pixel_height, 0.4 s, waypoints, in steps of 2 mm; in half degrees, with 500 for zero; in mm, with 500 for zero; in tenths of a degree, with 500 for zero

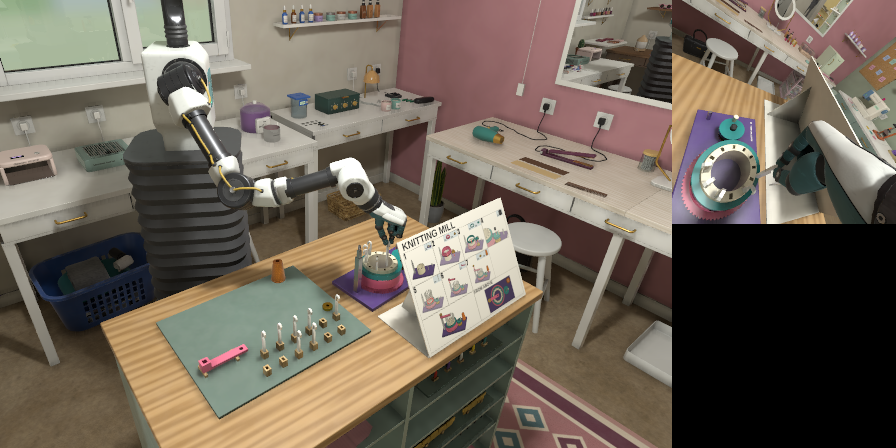R 166 689 1093, 5 100 1, 98 -5 19, 0, tips 15 36 124, 17 51 125, 6 45 62, -10 43 56, -22 42 51. Base. Camera 1672, 1 51 86, 100 -2 0

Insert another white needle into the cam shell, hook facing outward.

R388243486500501500500t502511497i501496498m500500500r500500500l501500500 B500500500
